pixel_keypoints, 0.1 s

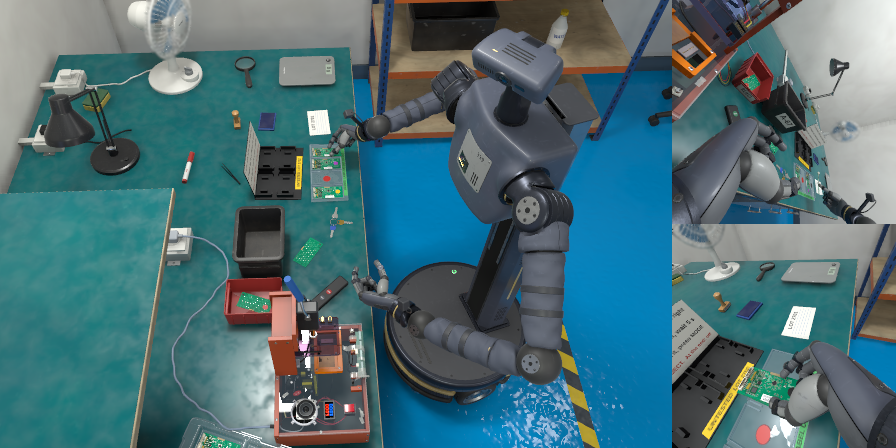R -15 -254 2005, -63 64 44, -15 -65 74, 18, tips 16 24 124, 16 70 125, 6 45 63, -10 43 56, -22 42 51. L 84 120 1610, -17 -83 52, 93 -31 -20, 27, tips 15 -18 125, 15 -76 126, 6 -43 74, -10 -40 66, -21 -39 59. Base. Camera 1542, 0 -59 -81

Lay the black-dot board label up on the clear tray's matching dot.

R515348511494385522494378515t502524493i502477492m500500500r500500500l501499501 L543634482545574491525581489t500500500i500500500m500500500r500500500l500500500 B500500500
